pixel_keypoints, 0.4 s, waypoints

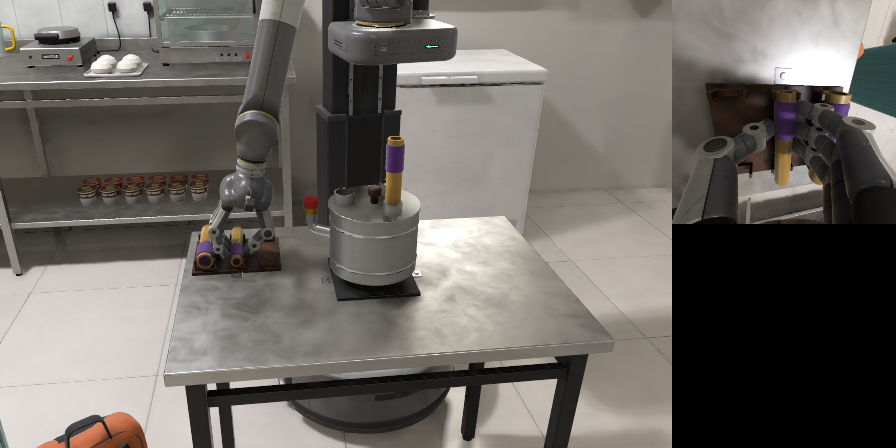R -217 50 1343, -21 91 37, -97 -14 -20, 23, tips 0 -23 175, 30 23 178, 0 23 178, -30 22 178. Camera 663, 0 -90 -43

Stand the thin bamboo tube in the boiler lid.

R410447494408524494395521496t500520492i500487496m500488496r500489496
